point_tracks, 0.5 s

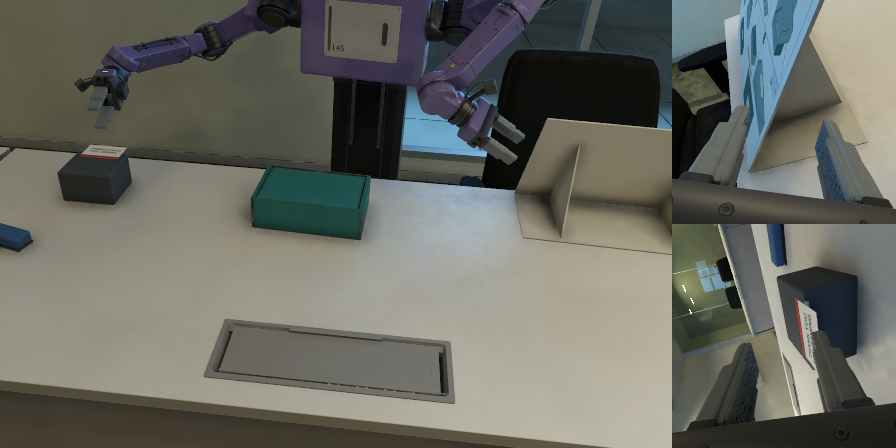R -577 -263 1483, -4 78 -63, -1 63 78, 46. L 388 -168 1341, 83 54 14, -40 76 -52, 56. Base. Camera 1483, 4 -84 -55
0: (110.3, 83.0, 1.558)
1: (93.0, 103.8, 1.457)
2: (101.0, 124.6, 1.508)
10: (468.2, 115.5, 1.325)
11: (507.5, 158.4, 1.322)
12: (516.4, 134.4, 1.361)
base: (0.000, 0.000, 0.000)

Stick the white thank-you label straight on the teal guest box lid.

0: (116.0, 110.0, 1.555)
1: (98.8, 133.6, 1.458)
2: (104.0, 148.2, 1.492)
10: (487.4, 140.7, 1.333)
11: (532.5, 164.2, 1.360)
12: (532.8, 156.8, 1.369)
